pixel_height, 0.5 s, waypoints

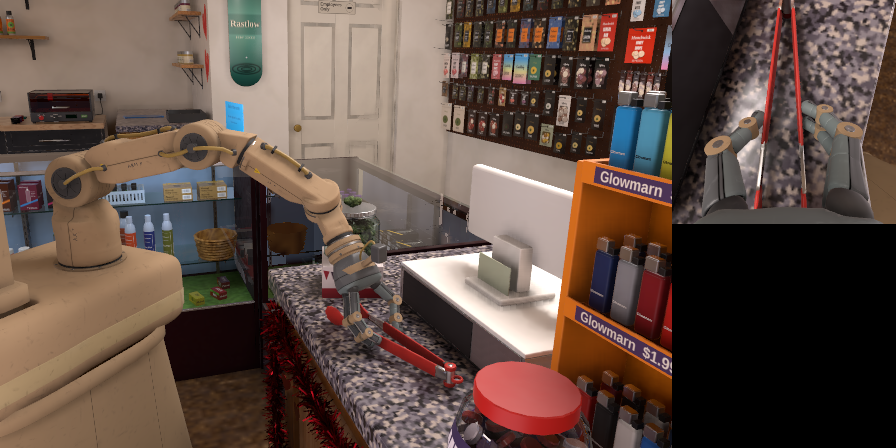R 76 399 790, 42 78 -47, -78 5 -62, 35, tips 0 -26 122, 10 23 123, -10 24 123. Camera 423, 0 28 96, 100 -1 0

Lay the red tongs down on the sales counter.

R383333021500500500497t500501500i500499500m500499500
